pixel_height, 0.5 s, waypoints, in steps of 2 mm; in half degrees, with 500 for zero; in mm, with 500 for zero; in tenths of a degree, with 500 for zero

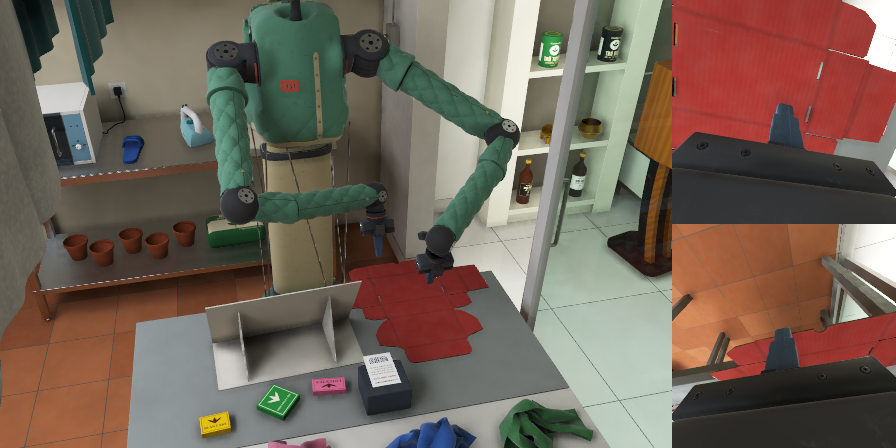R 123 1325 1825, 7 95 -30, 98 0 20, 0. L 277 1309 1653, -6 95 31, 98 0 20, 0. Base. Camera 2138, -1 55 84, 100 2 0

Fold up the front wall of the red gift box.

R378258394489500498500 L429281409500500500540 B500500500
